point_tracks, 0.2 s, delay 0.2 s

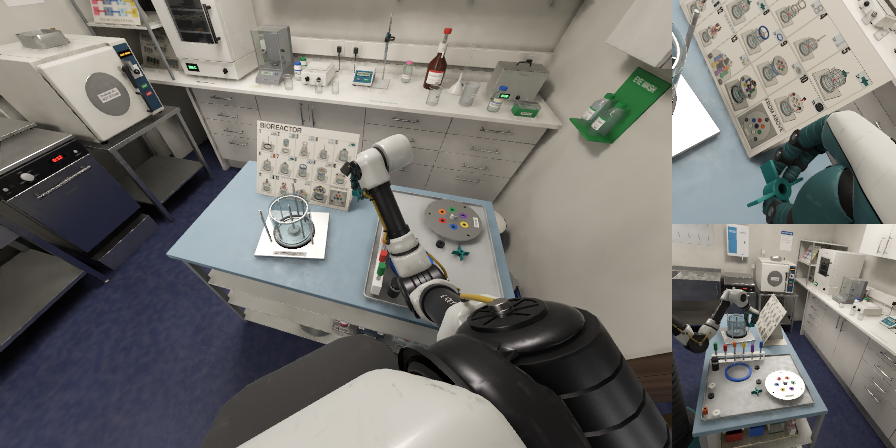R 75 -100 711, 1 65 76, -35 -71 61, 18, tips 15 30 124, 24 62 125, 6 64 125, -10 42 56, -22 42 51. Base. Head -25 50. Camera 688, 0 -64 -77
0: (362.0, 158.7, 0.619)
1: (361.3, 195.3, 0.699)
2: (356.3, 187.9, 0.722)
3: (0.015, 0.030, 0.124)
4: (0.024, 0.062, 0.125)
5: (0.006, 0.064, 0.125)
6: (-0.010, 0.042, 0.056)
7: (-0.022, 0.042, 0.051)
base: (0.000, 0.000, 0.000)
head: (-0.437, 0.871)

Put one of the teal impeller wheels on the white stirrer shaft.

0: (357.4, 157.1, 0.628)
1: (356.4, 191.8, 0.713)
2: (352.9, 187.5, 0.726)
3: (0.016, 0.040, 0.121)
4: (0.023, 0.057, 0.124)
5: (0.006, 0.058, 0.123)
6: (-0.011, 0.042, 0.057)
7: (-0.021, 0.042, 0.051)
head: (-0.435, 0.872)
